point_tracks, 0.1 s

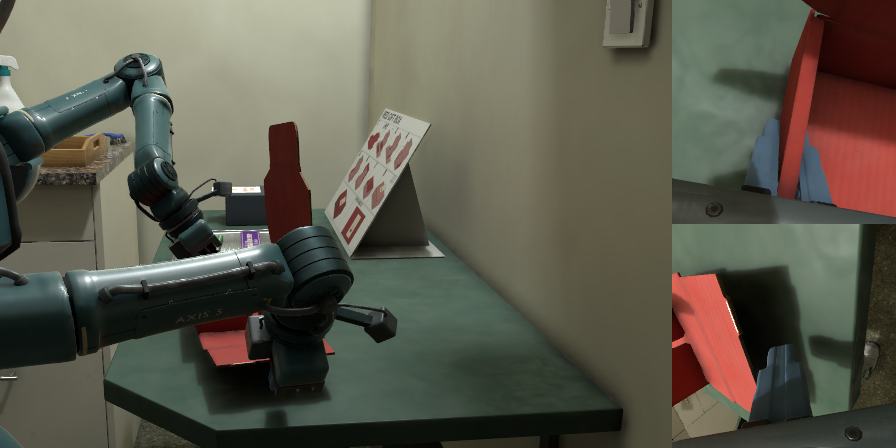R -62 171 784, -19 63 75, 21 78 -59, 0. L -166 98 1157, 57 78 24, 28 9 -96, 9. Base. Camera 1185, 1 -97 -23
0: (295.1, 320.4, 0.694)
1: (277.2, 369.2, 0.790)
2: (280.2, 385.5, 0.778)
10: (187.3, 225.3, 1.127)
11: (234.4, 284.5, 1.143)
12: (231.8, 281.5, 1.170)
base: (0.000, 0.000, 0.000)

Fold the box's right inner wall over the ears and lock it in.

0: (294.5, 318.7, 0.716)
1: (276.8, 366.4, 0.812)
2: (279.8, 382.4, 0.801)
10: (188.6, 227.6, 1.123)
11: (235.3, 285.9, 1.148)
12: (233.5, 283.2, 1.167)
